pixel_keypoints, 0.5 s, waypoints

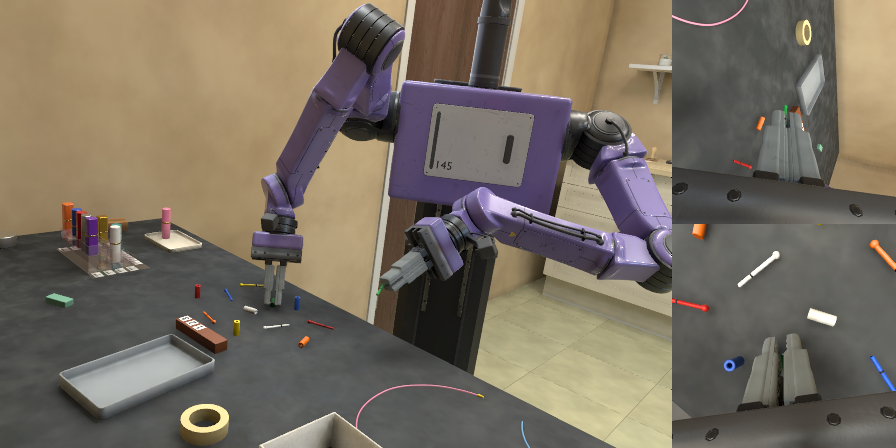R -119 141 1052, -7 98 -18, -99 -8 -7, 9. L 90 92 898, -77 53 -36, -47 -85 -24, 3. Camera 445, 10 -96 -27

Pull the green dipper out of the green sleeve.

R442515499447610500426607499 L605523500551577500556591499
